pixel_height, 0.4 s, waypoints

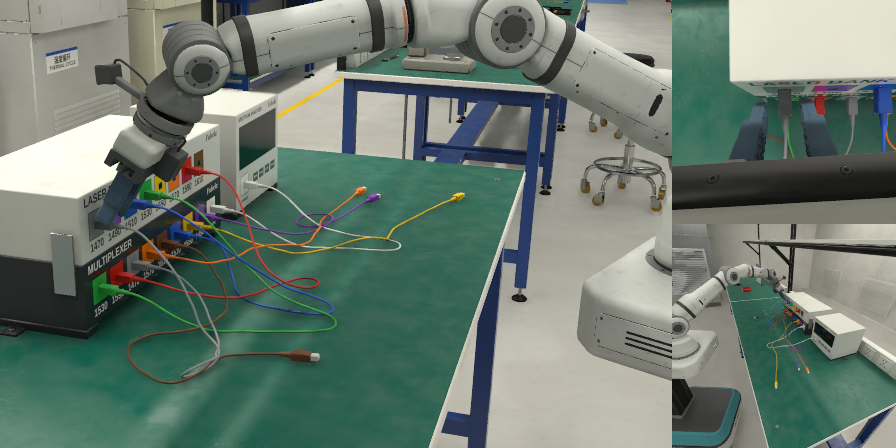R -266 356 1093, -49 86 11, 22 0 98, 28. Base. Camera 521, 1 32 95, 100 -3 0

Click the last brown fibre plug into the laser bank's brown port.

R149185200500448499500
